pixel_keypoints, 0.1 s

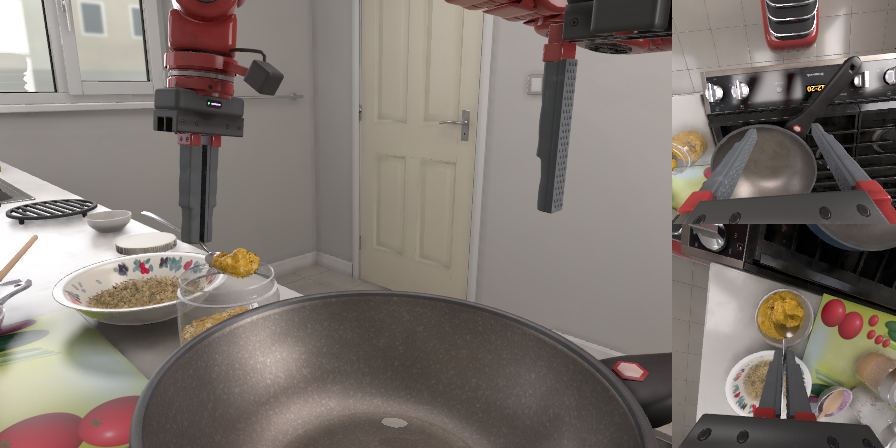R -143 7 518, -7 99 14, -61 7 -79, 5. L 179 -13 314, 1 97 25, 68 18 -71, 80. Camera 1176, -1 -97 -26

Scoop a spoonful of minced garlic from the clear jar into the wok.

R373327536374500504357499513 L814157498872488498708452499
